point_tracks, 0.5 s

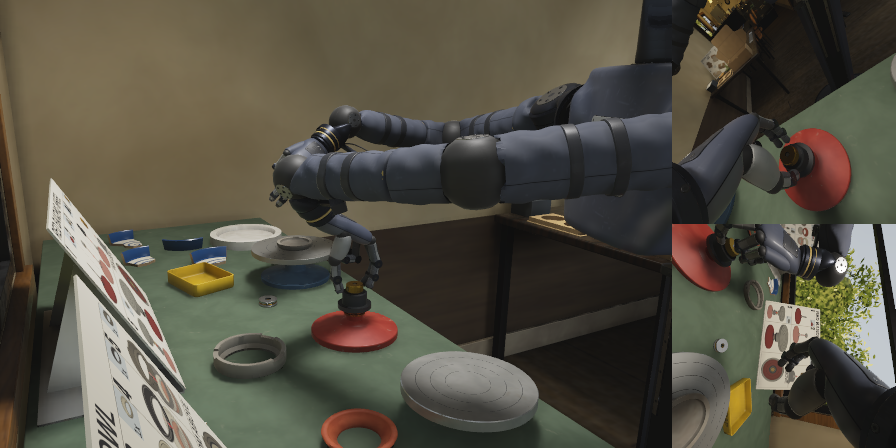R -114 -57 1153, -66 71 23, -16 17 -97, 44, tips 15 17 124, 24 76 125, 6 76 125, -10 41 65, -22 39 59. L 31 104 973, 0 97 24, -85 12 -50, 43, tips 15 -18 125, 24 -75 125, 6 -76 125, -10 -40 66, -22 -39 59. Base. Camera 434, 0 -97 -24
0: (318.1, 153.4, 1.125)
1: (284.3, 193.9, 1.184)
2: (276.5, 197.6, 1.122)
3: (0.015, 0.017, 0.124)
4: (0.024, 0.076, 0.125)
5: (0.006, 0.076, 0.125)
6: (-0.010, 0.041, 0.065)
7: (-0.022, 0.039, 0.059)
10: (353.4, 215.7, 0.943)
11: (337.5, 284.9, 0.957)
12: (367.1, 278.6, 0.989)
13: (0.015, -0.018, 0.125)
14: (0.024, -0.075, 0.125)
15: (0.006, -0.076, 0.125)
16: (-0.010, -0.040, 0.066)
17: (-0.022, -0.039, 0.059)
base: (0.000, 0.000, 0.000)

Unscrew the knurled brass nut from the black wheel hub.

0: (318.2, 153.5, 1.124)
1: (284.2, 193.9, 1.184)
2: (276.5, 197.7, 1.122)
3: (0.015, 0.018, 0.124)
4: (0.024, 0.077, 0.125)
7: (-0.021, 0.039, 0.059)
10: (354.9, 215.7, 0.942)
11: (345.3, 283.6, 0.962)
12: (362.6, 279.8, 0.981)
13: (0.015, -0.032, 0.125)
14: (0.024, -0.062, 0.125)
15: (0.006, -0.063, 0.125)
17: (-0.021, -0.039, 0.059)
